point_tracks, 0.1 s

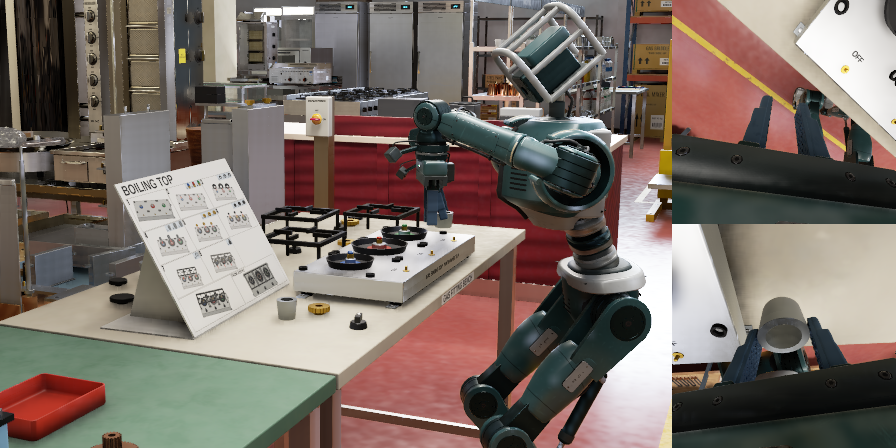R 289 -29 2588, 29 95 13, 17 -18 97, 51. L 193 -12 1973, 0 98 18, -6 -18 98, 27. Base. Camera 1362, 0 -98 -18
0: (430.7, 169.2, 2.573)
1: (442.0, 214.4, 2.554)
2: (443.8, 209.9, 2.623)
10: (430.7, 158.4, 1.951)
11: (427.8, 214.9, 1.996)
12: (431.2, 218.9, 1.950)
base: (0.000, 0.000, 0.000)

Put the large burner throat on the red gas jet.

0: (425.0, 155.1, 2.539)
1: (436.7, 200.4, 2.524)
2: (438.4, 196.8, 2.584)
10: (430.5, 158.6, 1.951)
11: (427.6, 215.1, 1.996)
12: (431.1, 219.1, 1.950)
